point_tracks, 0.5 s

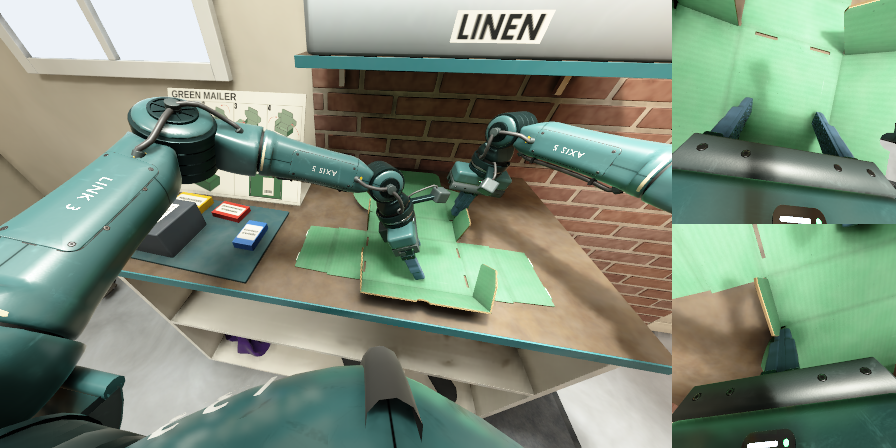R 309 -35 573, -8 67 74, -98 -20 7, 0. L 180 74 500, 48 71 52, -18 66 -73, 84. Base. Head 10 42. Camera 407, 0 -74 -67
0: (482.6, 169.4, 0.485)
1: (460.0, 210.0, 0.572)
2: (452.1, 208.5, 0.573)
10: (397.6, 217.1, 0.438)
11: (417.6, 275.2, 0.462)
12: (413.8, 239.4, 0.538)
base: (0.000, 0.000, 0.000)
head: (0.173, 0.733)

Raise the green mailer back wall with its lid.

0: (500.3, 175.0, 0.417)
1: (469.5, 211.6, 0.520)
2: (460.6, 210.0, 0.521)
10: (397.7, 223.1, 0.447)
11: (416.6, 280.3, 0.470)
12: (413.1, 244.4, 0.547)
